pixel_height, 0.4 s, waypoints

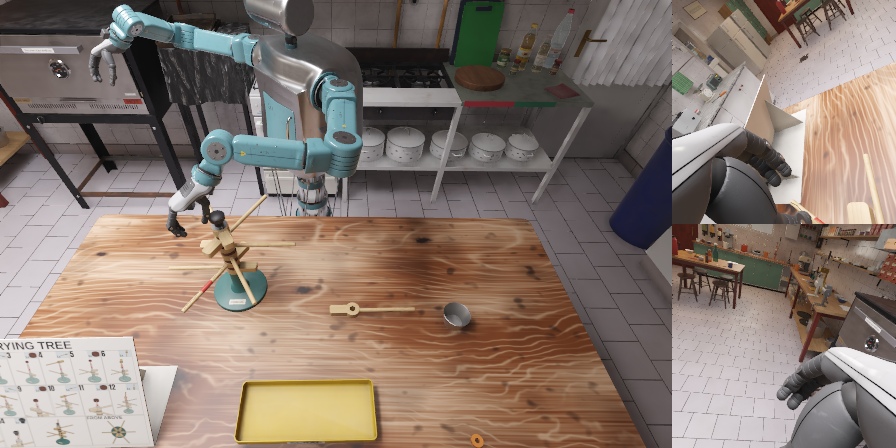R -794 537 1189, -18 90 -40, -91 0 41, 56, tips 15 11 124, 21 82 125, 4 83 125. L -349 639 604, 0 100 0, 81 0 58, 42, tips 17 -25 123, 21 -81 125, 4 -81 125. Base. Camera 979, 0 73 69, 100 0 0

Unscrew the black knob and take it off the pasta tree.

R103079442500500500501t500500500i500500500m500501500 L201225339500506500511t494512501i500500500m500500500 B500500500
